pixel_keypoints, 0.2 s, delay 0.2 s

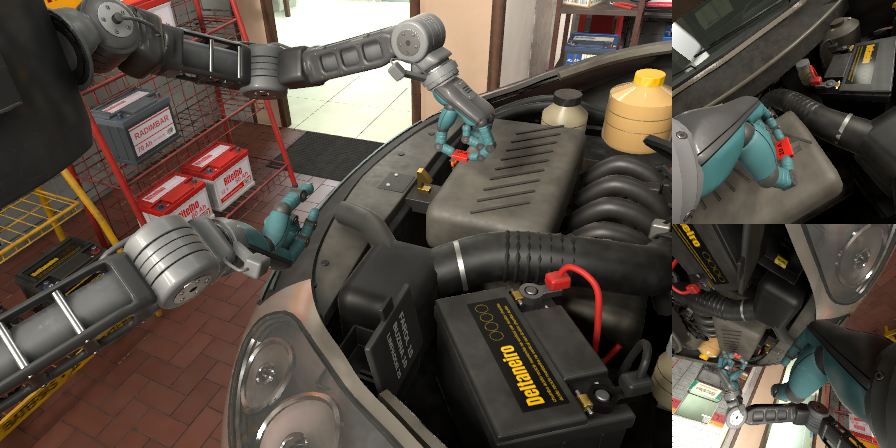R -36 -26 712, 53 -69 49, 13 64 76, 19, tips 15 23 125, 15 71 125, 6 44 74, -10 40 66. L 225 -112 947, 3 86 51, -83 -26 49, 16, tips 17 -23 107, 18 -62 109, 6 -45 65, -10 -42 57. Camera 1367, -10 -81 -58

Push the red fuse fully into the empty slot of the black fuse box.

R418569500470452497475486502t500500500i500500500m500500500r500500499 L598308415585409426597415433t500495498i502508496m500500498r500500499
